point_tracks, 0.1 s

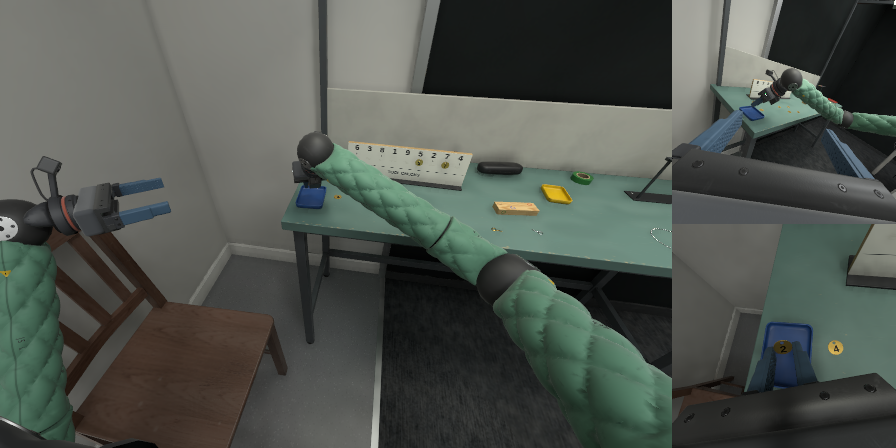R -74 -125 868, -13 22 97, 98 -12 16, 24. L -345 -56 549, 84 -29 45, 54 47 -70, 110. Camera 543, 1 -75 -66
0: (312.8, 166.2, 0.752)
1: (303.7, 183.0, 0.865)
2: (317.9, 181.7, 0.872)
10: (81.2, 210.7, 0.495)
11: (161.6, 208.5, 0.504)
12: (155.2, 181.9, 0.595)

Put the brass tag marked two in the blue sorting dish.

0: (310.3, 168.4, 0.758)
1: (302.7, 185.6, 0.871)
2: (314.9, 184.4, 0.877)
10: (81.2, 210.7, 0.495)
11: (161.6, 208.6, 0.504)
12: (155.2, 181.8, 0.595)
